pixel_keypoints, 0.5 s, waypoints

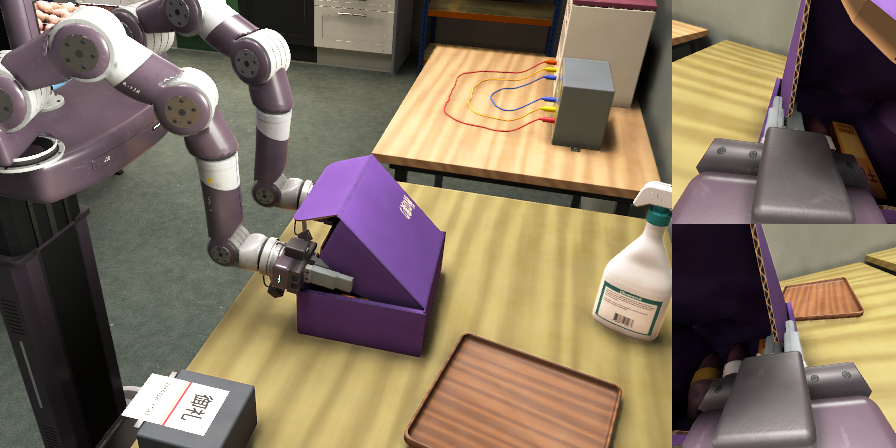R 19 98 1115, 95 27 -17, -30 52 -80, 7. L 78 -21 1306, 96 24 -11, -22 47 -85, 7. Base. Camera 1659, 2 -85 -52

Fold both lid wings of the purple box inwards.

R446553500512576499509588503 L462455504516483498520468510 B500500500
